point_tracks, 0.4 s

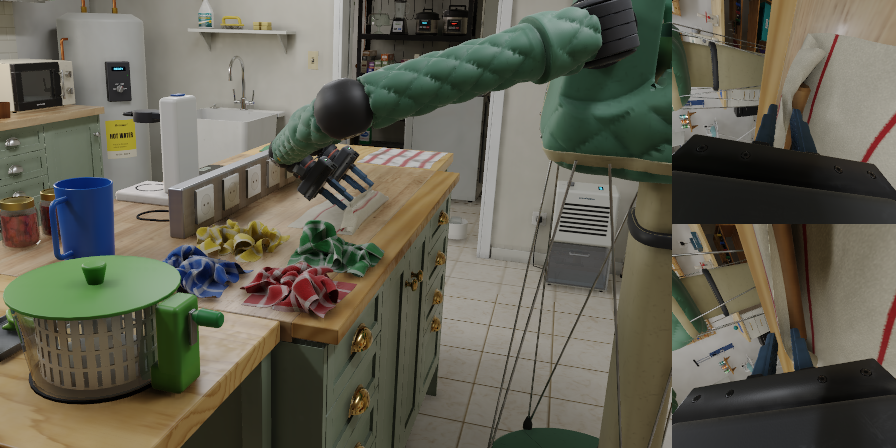R 87 -107 1903, 76 64 -9, -56 72 41, 20. L 24 -59 1733, 76 64 -8, -56 72 41, 20. Base. Camera 1400, 2 -96 -28
0: (333.5, 159.3, 1.914)
1: (369.3, 180.6, 1.895)
2: (361.3, 190.9, 1.911)
10: (309.4, 171.6, 1.743)
11: (340.1, 206.2, 1.741)
12: (348.7, 195.0, 1.725)
base: (0.000, 0.000, 0.000)

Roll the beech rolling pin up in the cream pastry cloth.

0: (328.4, 157.9, 1.917)
1: (364.4, 179.1, 1.898)
2: (354.3, 191.4, 1.918)
10: (303.9, 169.8, 1.747)
11: (332.3, 206.5, 1.749)
12: (343.2, 193.3, 1.729)
